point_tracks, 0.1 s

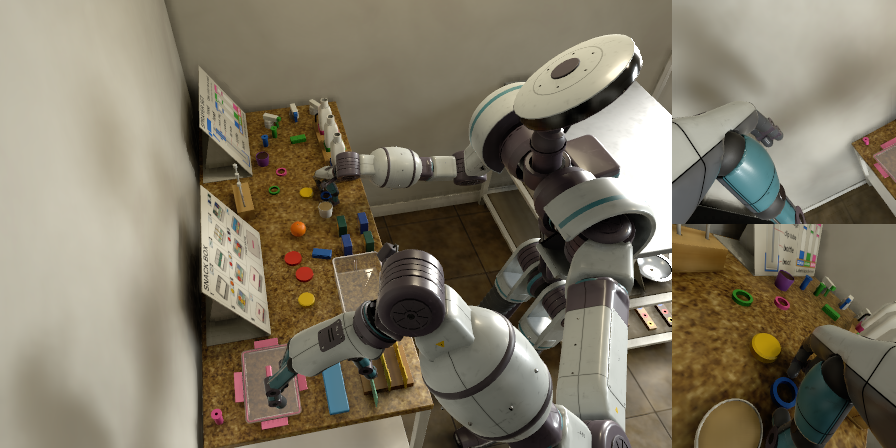R -34 -103 2010, 3 68 73, -53 -61 59, 30, tips 24 23 135, 24 93 136, 9 54 93. L -17 241 823, 3 68 73, 98 -17 12, 119, tips 21 14 152, 30 -130 154, 6 -130 154. Base. Camera 1398, -3 -68 -73
0: (324.7, 171.5, 1.922)
1: (329.6, 199.3, 1.995)
2: (322.6, 191.7, 2.024)
3: (0.024, 0.023, 0.135)
4: (0.024, 0.093, 0.136)
5: (0.009, 0.054, 0.093)
10: (319.8, 338.4, 0.735)
11: (367.5, 370.0, 0.831)
12: (279.0, 388.9, 0.814)
13: (0.021, 0.014, 0.152)
14: (0.030, -0.130, 0.154)
15: (0.006, -0.130, 0.154)
base: (0.000, 0.000, 0.000)

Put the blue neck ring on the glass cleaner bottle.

0: (324.7, 171.4, 1.922)
1: (329.5, 199.2, 1.995)
2: (322.6, 191.7, 2.024)
3: (0.024, 0.025, 0.134)
4: (0.024, 0.091, 0.135)
10: (319.9, 338.4, 0.735)
11: (367.5, 370.0, 0.831)
12: (279.1, 388.8, 0.814)
